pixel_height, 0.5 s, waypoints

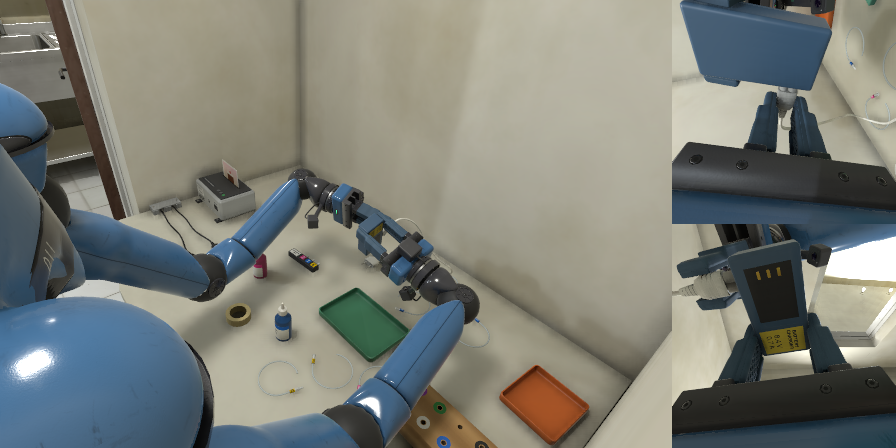R 94 479 691, -68 -26 68, -73 28 -62, 47. L 128 515 754, 84 13 -53, 8 93 36, 18. Base. Camera 721, 2 57 82, 100 -4 0

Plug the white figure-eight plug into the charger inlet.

R374224244503502497490 L378228202500501500482 B500500500
